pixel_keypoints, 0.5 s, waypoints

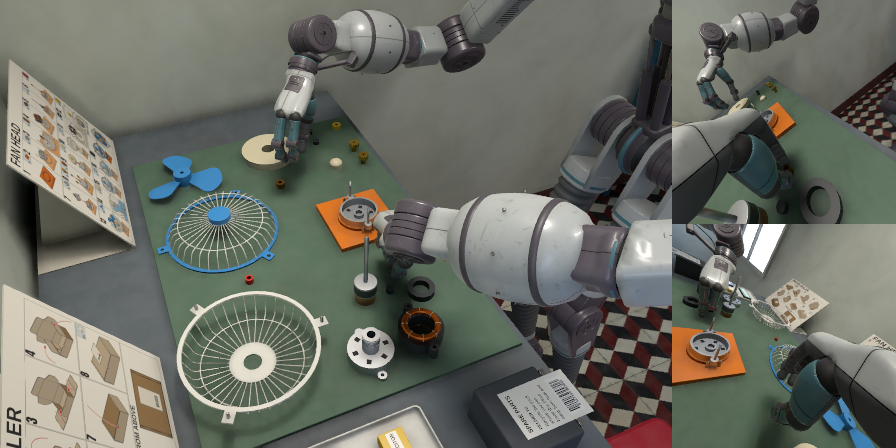R -89 -163 1269, -5 85 52, -39 46 -80, 40, tips 21 28 153, 33 88 155, 9 88 155. L 112 77 1110, 0 68 73, 25 71 -66, 1, tips 21 -41 153, 24 -70 155, 9 -54 84. Base. Camera 844, -2 -73 -68

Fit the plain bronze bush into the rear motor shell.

R460311500466381502452397498t500500500i500500500m500499500 L558464486555534489552526485t501495499i501506498m500500500 B500500500
